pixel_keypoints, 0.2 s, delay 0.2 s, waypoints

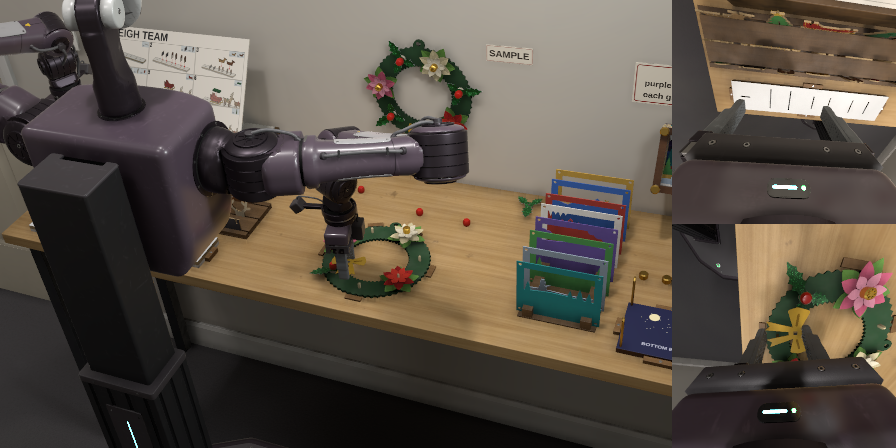R 22 82 1853, 11 78 61, 19 -62 76, 51. L -581 -188 2067, 11 79 60, 91 16 -38, 110. Base. Camera 1242, -11 -79 -60

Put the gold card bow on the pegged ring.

R512515491512598493524567489 L234309500272382501227372500 B500500500
